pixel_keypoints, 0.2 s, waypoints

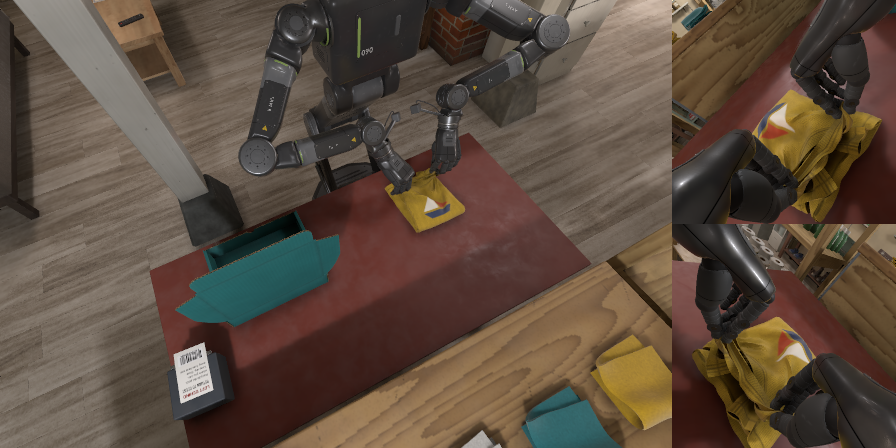R 199 -123 1058, 9 43 90, 78 53 -33, 0, tips 16 38 125, 22 53 126, 4 51 125, -12 47 122, -28 49 109. L 312 -176 1081, -2 48 88, -2 -88 48, 0, tips 15 -40 124, 22 -50 126, 3 -48 125, -13 -46 122, -28 -48 109. Base. Camera 932, -5 -48 -88

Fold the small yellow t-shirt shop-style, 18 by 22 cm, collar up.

R563404520555435519561439519t504536481i496478489m500491495r500501500l500501500 L603377517592410517593417518t505465481i497521490m502508495r500499500l500499500 B500500500
